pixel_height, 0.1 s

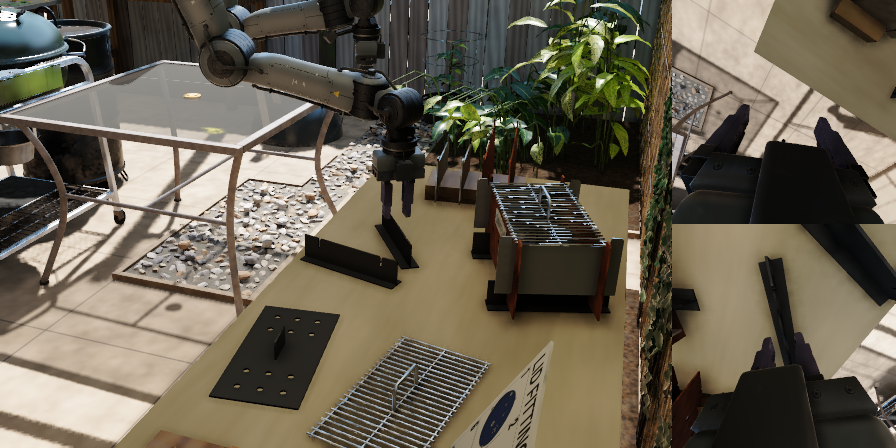R 122 582 1389, 0 100 0, -98 0 -20, 30. L 72 445 1830, 0 100 0, 0 0 -100, 94. Base. Camera 661, 0 40 91, 100 0 0

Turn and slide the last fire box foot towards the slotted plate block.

R395216064500500499500 L364088217 B500500500
